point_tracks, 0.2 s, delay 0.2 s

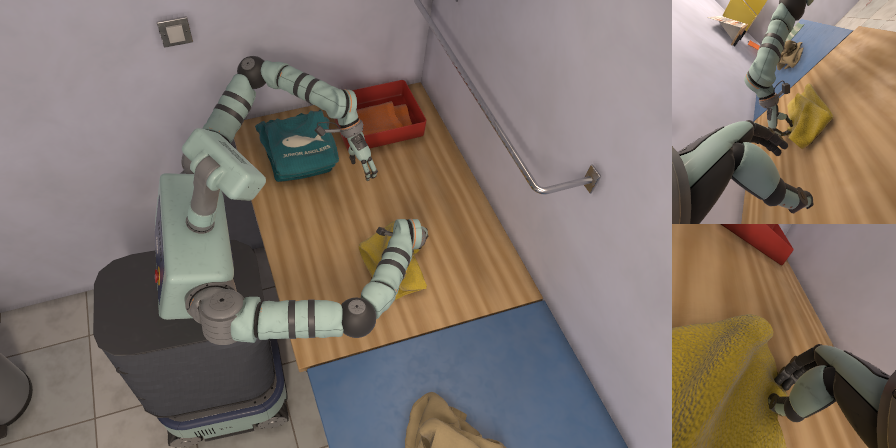R 226 70 1721, -4 62 78, 61 -61 51, 14, tips 13 27 103, 18 52 104, 4 56 104. L 71 -156 1691, 6 53 84, -60 -66 46, 59, tips 12 -3 105, 18 -75 105, 3 -75 105. Base. Camera 2265, 0 -57 -82
0: (419.3, 221.3, 1.627)
1: (409.9, 250.8, 1.712)
2: (416.3, 243.5, 1.730)
3: (0.013, 0.027, 0.103)
4: (0.018, 0.052, 0.104)
5: (0.004, 0.056, 0.104)
10: (359.2, 140.5, 1.590)
11: (351.6, 159.5, 1.709)
12: (368.9, 176.7, 1.673)
13: (0.012, -0.003, 0.105)
14: (0.018, -0.075, 0.105)
15: (0.003, -0.075, 0.105)
base: (0.000, 0.000, 0.000)

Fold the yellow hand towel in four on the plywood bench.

0: (419.3, 222.3, 1.629)
1: (412.4, 249.1, 1.721)
2: (416.2, 244.5, 1.731)
3: (0.014, 0.035, 0.101)
4: (0.018, 0.047, 0.103)
5: (0.004, 0.051, 0.104)
10: (359.5, 140.4, 1.590)
11: (351.7, 159.4, 1.710)
12: (369.2, 176.7, 1.673)
14: (0.018, -0.074, 0.105)
